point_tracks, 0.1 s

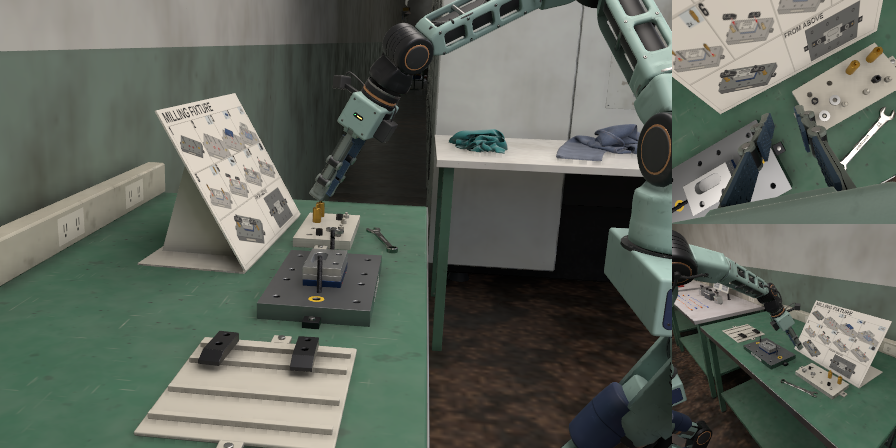R -18 -69 1305, -48 78 40, 39 -21 89, 34. Base. Camera 387, 3 -97 -25
0: (358.3, 128.9, 1.257)
1: (318.9, 187.1, 1.281)
2: (331.2, 182.1, 1.329)
base: (0.000, 0.000, 0.000)

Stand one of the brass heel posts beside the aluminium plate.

0: (352.0, 123.7, 1.309)
1: (314.8, 179.0, 1.340)
2: (329.6, 174.7, 1.386)
